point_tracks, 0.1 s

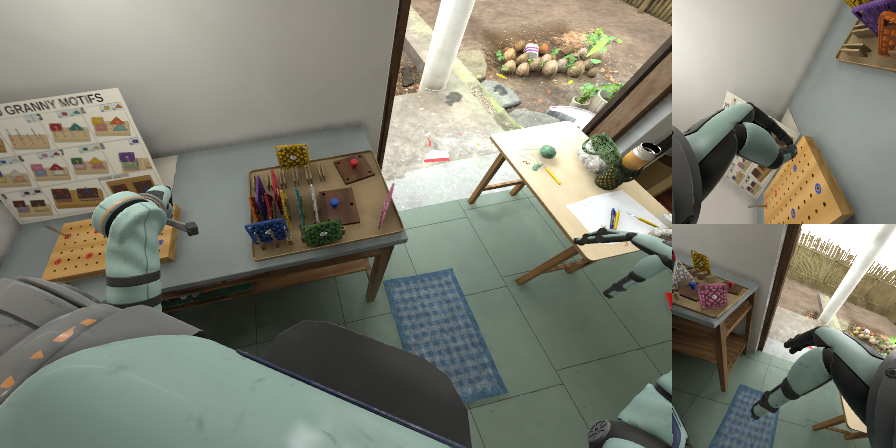R 462 74 459, -40 48 78, 0 -85 53, 81, tips 13 -10 103, 18 89 104, 3 90 105. L -384 -27 595, -32 39 87, 20 92 -34, 0, tips 14 -33 102, 14 -45 103, 5 -36 62. Base. Head 20 54. Camera 618, -3 -52 -85
0: (694.9, 234.3, 0.365)
1: (610.4, 292.4, 0.433)
2: (580.5, 239.4, 0.485)
3: (0.013, -0.010, 0.103)
4: (0.018, 0.089, 0.104)
5: (0.003, 0.090, 0.105)
10: (153.1, 184.5, 0.491)
11: (168.4, 215.3, 0.591)
12: (168.6, 207.5, 0.598)
13: (0.014, -0.033, 0.102)
14: (0.014, -0.045, 0.103)
15: (0.005, -0.036, 0.062)
base: (0.000, 0.000, 0.000)
head: (0.347, 0.941)

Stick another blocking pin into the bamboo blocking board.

0: (694.9, 234.2, 0.366)
1: (610.3, 292.3, 0.433)
2: (580.5, 239.3, 0.486)
10: (169.8, 182.7, 0.482)
11: (191.6, 215.2, 0.586)
12: (192.6, 205.1, 0.596)
13: (0.012, -0.025, 0.104)
14: (0.013, -0.053, 0.105)
